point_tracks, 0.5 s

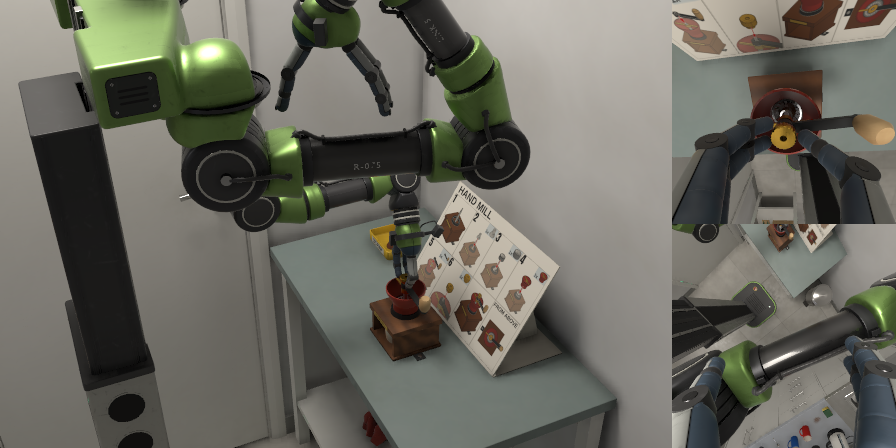R -4 -171 1155, 8 82 56, 98 3 -19, 126, tips 0 -75 146, 12 74 147, -12 74 147. L 162 122 1913, 2 81 59, 22 57 -79, 27, tips 0 24 145, 12 -20 147, -12 -21 147. Base. Camera 2103, -4 -84 -54
0: (324.8, 18.3, 1.087)
1: (281.8, 100.5, 1.169)
2: (384.3, 101.0, 1.141)
3: (0.000, -0.075, 0.146)
4: (0.012, 0.074, 0.147)
5: (-0.012, 0.074, 0.147)
10: (406.9, 234.0, 1.843)
11: (408.0, 281.8, 1.895)
12: (402.3, 269.3, 1.932)
13: (0.000, 0.024, 0.145)
14: (0.012, -0.020, 0.147)
15: (-0.012, -0.021, 0.147)
base: (0.000, 0.000, 0.000)

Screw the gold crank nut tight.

0: (325.1, 18.3, 1.087)
1: (282.0, 100.5, 1.169)
2: (384.5, 101.1, 1.141)
10: (409.2, 232.0, 1.849)
11: (414.3, 276.0, 1.912)
12: (396.8, 274.6, 1.915)
13: (0.000, 0.020, 0.146)
14: (0.012, -0.017, 0.147)
15: (-0.012, -0.017, 0.147)
